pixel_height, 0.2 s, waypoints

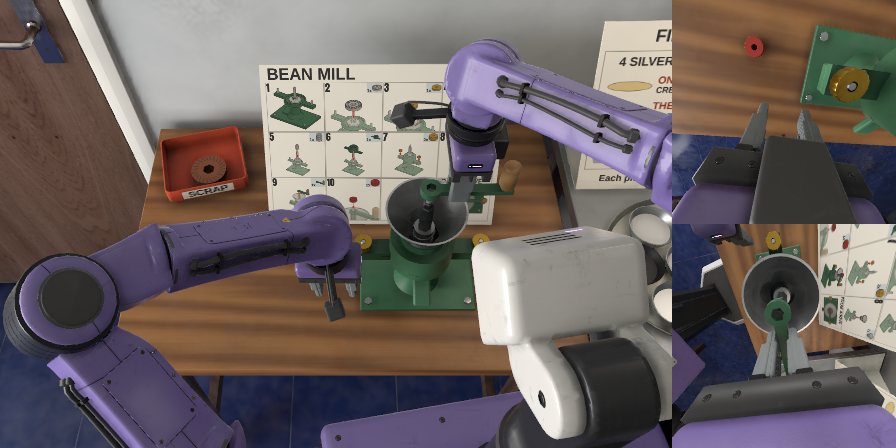R 153 699 506, 0 100 -1, 0 1 100, 15. L -26 891 449, 7 99 10, 100 -7 -6, 44. Base. Camera 979, -2 84 54, 100 3 0

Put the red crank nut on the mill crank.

R458186279501501500485 L311263062489453503500 B500500500
